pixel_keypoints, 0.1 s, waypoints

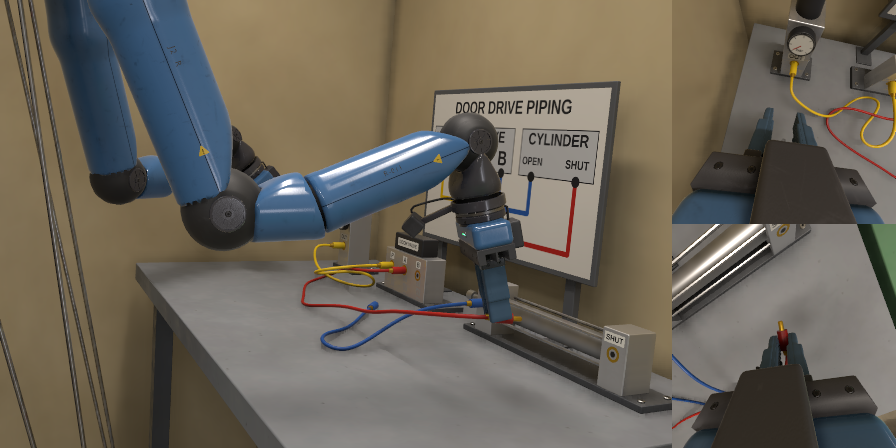R 212 112 934, 20 97 15, 7 13 -99, 14. L -114 -19 1626, 57 73 38, 41 15 -90, 30. Base. Camera 321, 7 -99 -13

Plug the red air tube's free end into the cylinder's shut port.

R693525456702656458711662473 L418428500 B500500500
